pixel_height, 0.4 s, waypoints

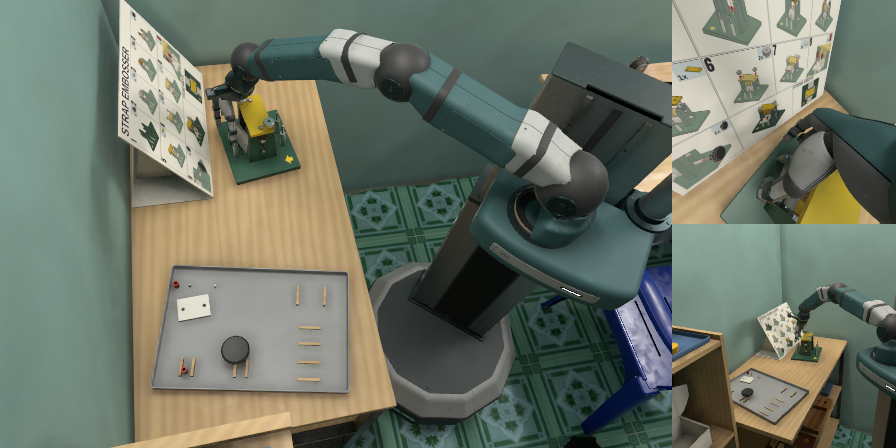R -192 985 812, -2 92 -39, -49 33 81, 50, tips 15 2 124, 15 92 126, 7 43 74. Base. Camera 1083, 7 87 49, 100 -8 0

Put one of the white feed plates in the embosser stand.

R222115137507488502501t500500501i500500500m500500499 B500500500
